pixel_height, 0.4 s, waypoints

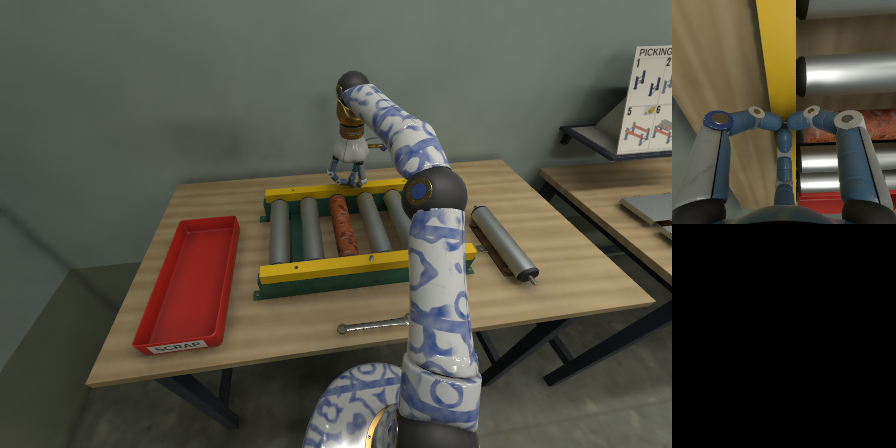R 39 456 627, 0 100 -1, -42 0 -91, 9, tips 0 -12 132, 11 6 132, -10 7 132. Base. Camera 556, 0 70 71, 100 0 0

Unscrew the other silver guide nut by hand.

R348184098500577500511t500495500i505502500m495502500 B500500500
